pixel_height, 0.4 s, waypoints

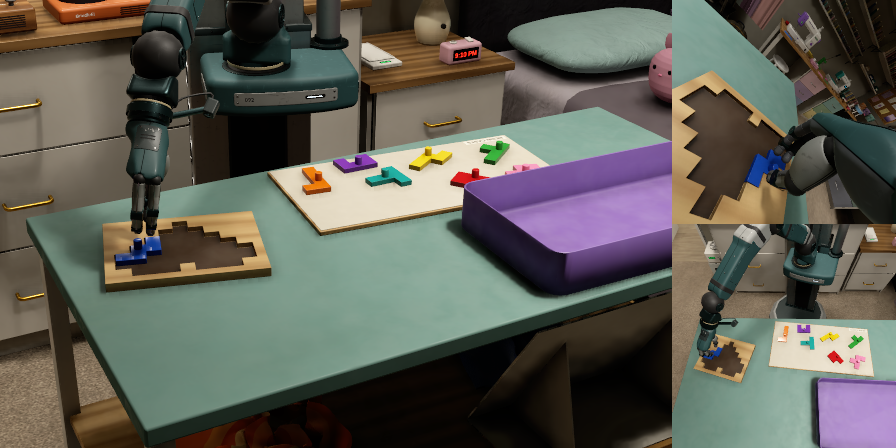R -263 656 1299, -14 99 -2, 2 -2 -100, 21, tips 15 29 124, 24 65 125, 6 65 125. Camera 712, 1 45 89, 100 -1 0

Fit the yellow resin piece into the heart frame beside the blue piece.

R227186068471482503499t500500500i500500500m500500500
